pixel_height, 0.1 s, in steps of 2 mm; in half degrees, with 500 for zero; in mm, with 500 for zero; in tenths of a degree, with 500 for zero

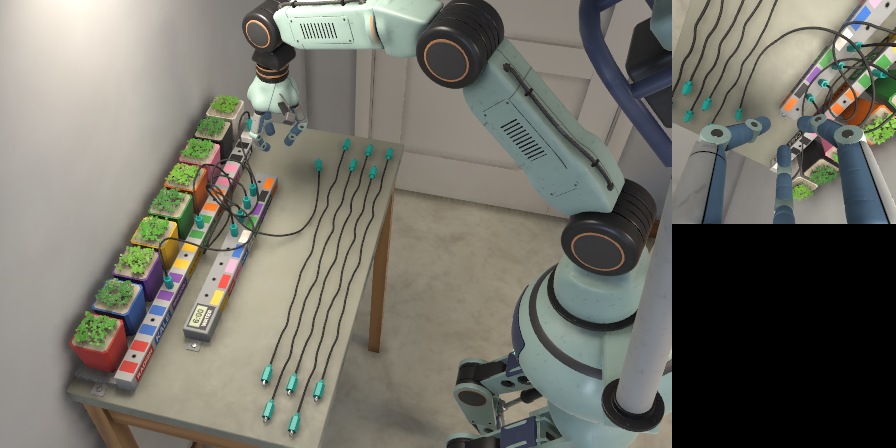R -121 900 1038, -4 100 -1, -99 -4 13, 36, tips 0 -26 147, 23 13 147, -22 13 147. Base. Camera 1909, 0 74 67, 100 0 0

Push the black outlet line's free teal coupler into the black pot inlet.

R281133505501474493501t500500500i501501500m500500500 B500500500
